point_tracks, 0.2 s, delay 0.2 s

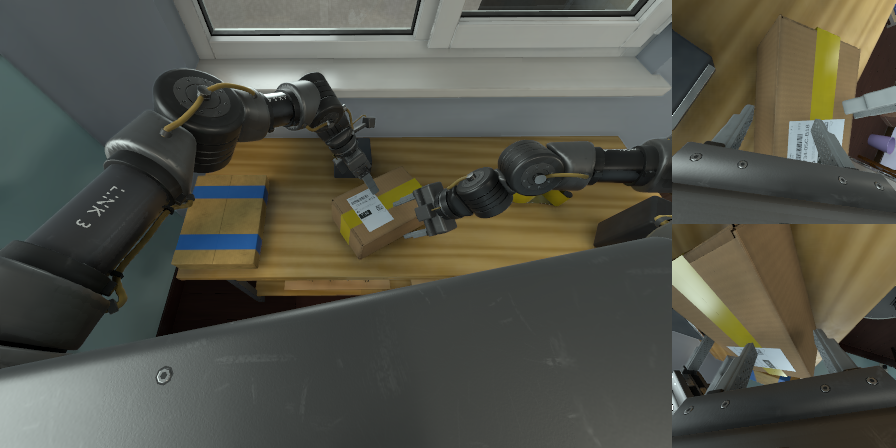R 175 -12 655, -50 22 84, 32 95 -6, 76. L 87 -118 706, 50 55 66, 32 60 -74, 76. Base. Camera 691, 0 -46 -89
0: (443.0, 205.1, 0.554)
1: (396.9, 200.7, 0.658)
2: (409.3, 235.8, 0.652)
10: (346.0, 148.3, 0.626)
11: (373.9, 189.3, 0.670)
12: (359.7, 172.8, 0.741)
base: (0.000, 0.000, 0.000)

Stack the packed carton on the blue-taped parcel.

0: (442.8, 205.1, 0.554)
1: (396.8, 200.7, 0.657)
2: (409.2, 235.8, 0.652)
10: (345.6, 149.7, 0.630)
11: (373.5, 190.3, 0.674)
12: (359.3, 173.8, 0.745)
